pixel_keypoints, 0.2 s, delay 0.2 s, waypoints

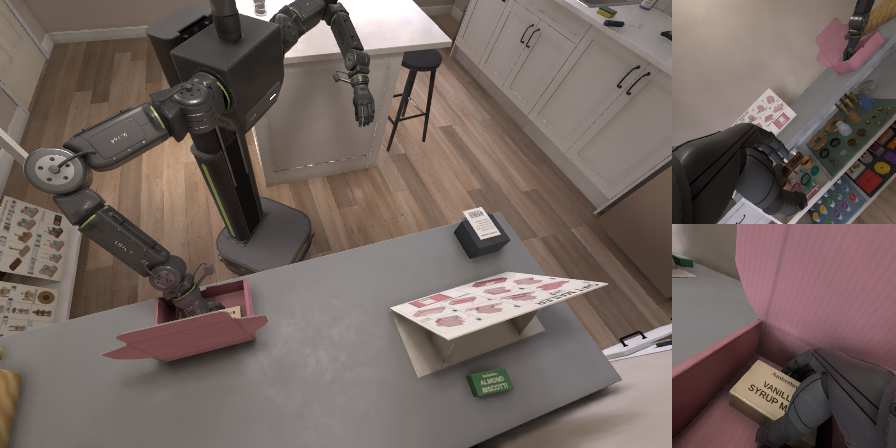R -307 265 815, 29 43 85, 29 81 -51, 65, tips 13 0 105, 18 78 105, 3 78 106, -10 78 102, -22 78 91. L 85 -372 1083, 2 79 61, -20 -59 78, 47, tips 13 -10 105, 18 -69 105, 3 -69 105, -10 -70 102, -23 -71 92. Base. Camera 1689, 7 -55 -84

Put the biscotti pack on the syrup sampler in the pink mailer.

R345612418378601433381653424t500497500i500503500m500504500r500504500l499505498 L523292500520340504525351496t500500500i500500500m500499500r500500500l500500500 B500500500
